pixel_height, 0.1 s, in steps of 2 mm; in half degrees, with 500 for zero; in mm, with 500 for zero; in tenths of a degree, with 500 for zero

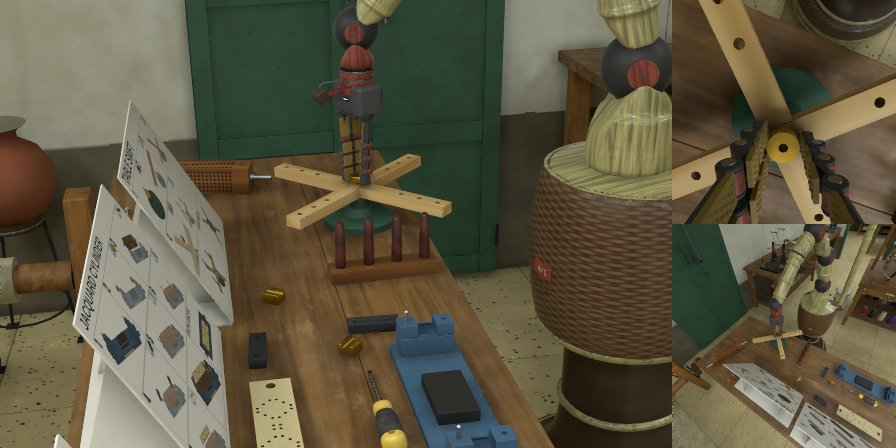R 25 652 1773, 0 100 0, 53 0 -84, 29. Base. Camera 1536, -1 39 92, 100 3 0

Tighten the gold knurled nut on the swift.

R357171442500500501515 B500500500
